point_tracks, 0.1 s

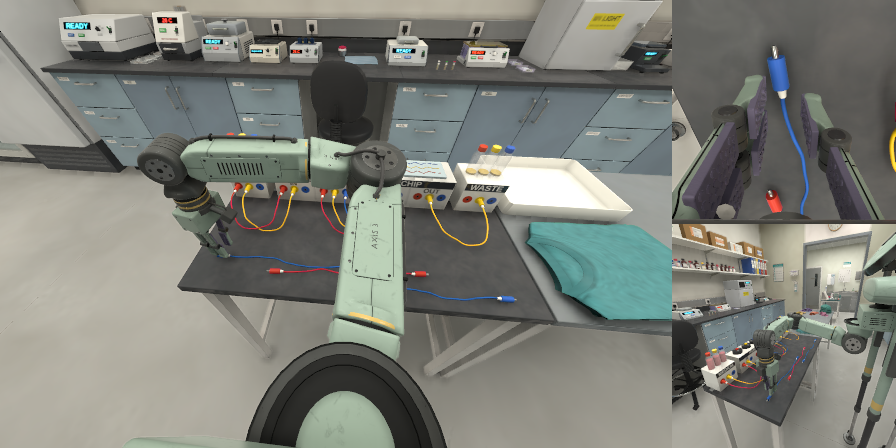R -290 54 575, 1 68 73, 27 -71 65, 24. Base. Head 5 47. Camera 509, 0 -68 -73
0: (200.3, 210.1, 0.487)
1: (215.9, 250.9, 0.560)
2: (226.4, 237.5, 0.589)
base: (0.000, 0.000, 0.000)
head: (0.088, 0.823)

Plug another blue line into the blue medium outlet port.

0: (200.2, 211.4, 0.488)
1: (215.4, 251.9, 0.562)
2: (225.8, 238.5, 0.591)
